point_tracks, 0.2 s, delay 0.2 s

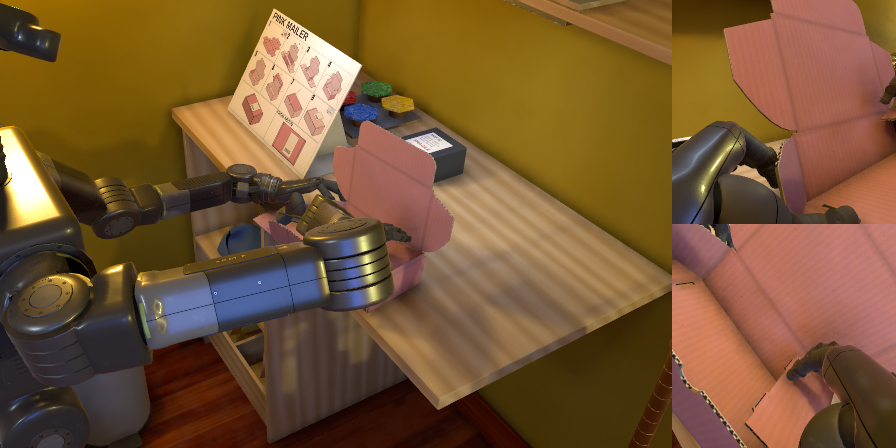R 60 83 1313, 19 78 60, 53 -60 60, 96, tips 11 -11 122, 18 103 123, 4 142 112, -16 136 106, -35 119 91. L -6 -13 1527, 67 74 -1, -72 66 20, 39, tips 56 -11 119, 21 -57 126, 5 -73 126, -12 -106 122, -28 -104 102. Base. Camera 1797, 4 -81 -58
0: (356.3, 217.1, 1.241)
1: (351.4, 287.8, 1.278)
2: (382.5, 248.2, 1.348)
3: (0.011, -0.011, 0.122)
4: (0.018, 0.103, 0.123)
5: (0.004, 0.142, 0.112)
6: (-0.016, 0.136, 0.106)
7: (-0.035, 0.119, 0.091)
10: (294.9, 176.1, 1.529)
11: (322.4, 226.0, 1.533)
12: (341.9, 208.1, 1.522)
13: (0.056, -0.011, 0.119)
14: (0.021, -0.057, 0.126)
15: (0.005, -0.073, 0.126)
16: (-0.012, -0.106, 0.122)
17: (-0.028, -0.104, 0.102)
base: (0.000, 0.000, 0.000)

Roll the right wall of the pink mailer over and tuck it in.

0: (357.4, 218.8, 1.251)
1: (353.9, 290.4, 1.280)
2: (382.5, 251.8, 1.356)
3: (0.010, -0.009, 0.123)
6: (-0.016, 0.137, 0.106)
10: (294.4, 182.0, 1.532)
11: (318.7, 234.5, 1.542)
12: (344.3, 211.3, 1.524)
13: (0.039, 0.008, 0.121)
14: (0.021, -0.055, 0.126)
15: (0.006, -0.073, 0.126)
16: (-0.012, -0.107, 0.122)
